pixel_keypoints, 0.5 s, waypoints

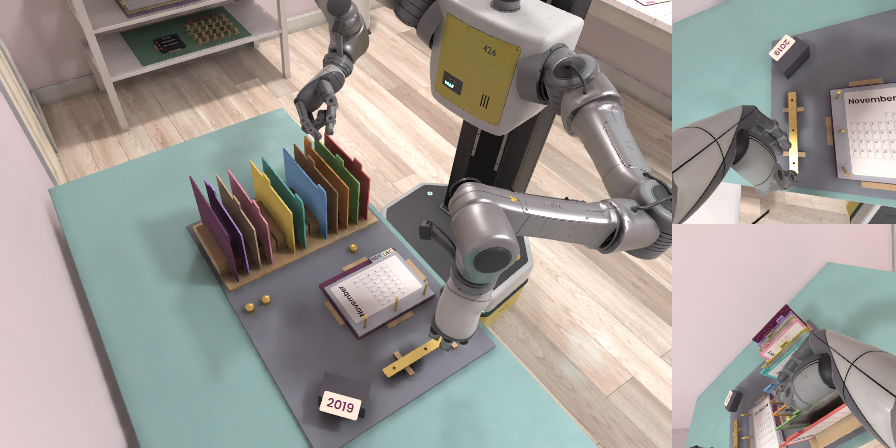R -26 -185 1020, 24 89 -38, -91 34 24, 0, tips 17 39 134, 17 63 136, 7 47 80, -11 43 71. L 198 155 881, 24 18 95, 35 -93 9, 32, tips 15 -27 134, 25 -75 135, 7 -75 135, -11 -44 71. Base. Camera 853, 1 -67 -75

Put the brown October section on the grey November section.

R431280547458349580447355571t501500500m500500500 L611630500618608500607655500t500500500i500500500m500499500r500500500 B500500500
